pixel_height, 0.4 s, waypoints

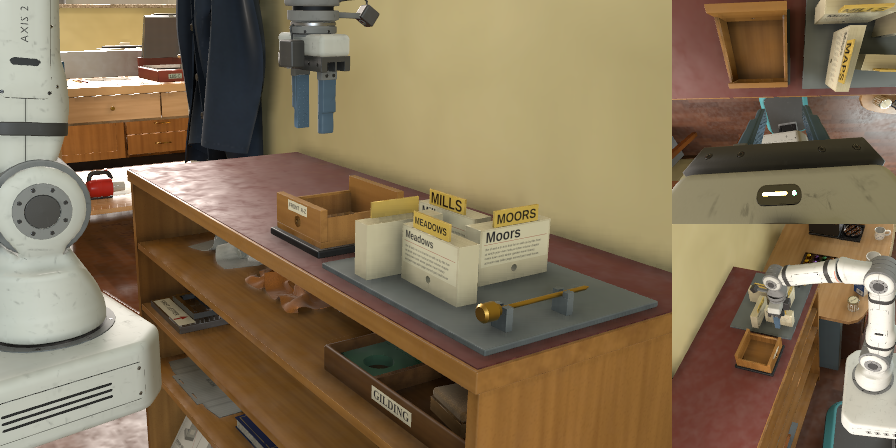R -31 156 1101, 0 100 1, 57 1 -82, 51. Base. Camera 354, 0 27 96, 100 0 0

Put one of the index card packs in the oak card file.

R396162155500509499473
